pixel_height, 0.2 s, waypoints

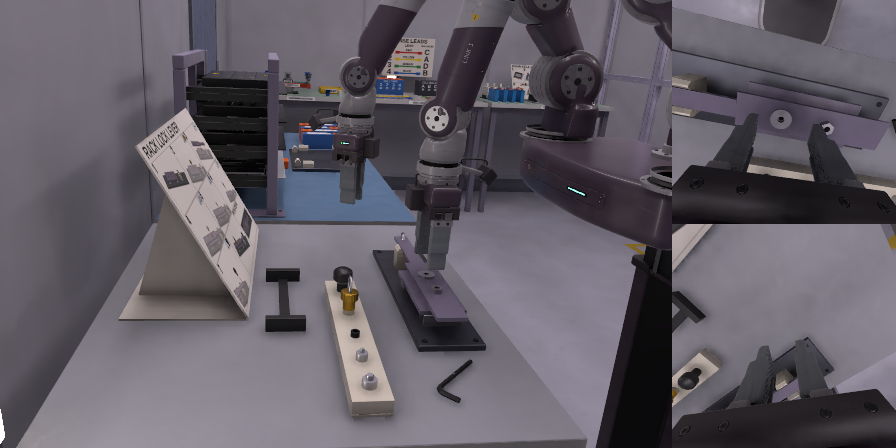R 43 289 1065, 0 100 0, 38 0 92, 28. L 169 331 872, -1 100 0, 14 0 -99, 59. Base. Camera 419, 1 31 95, 100 -5 0

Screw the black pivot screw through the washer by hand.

R352201129500490500500 L435247112500486500507 B500500500
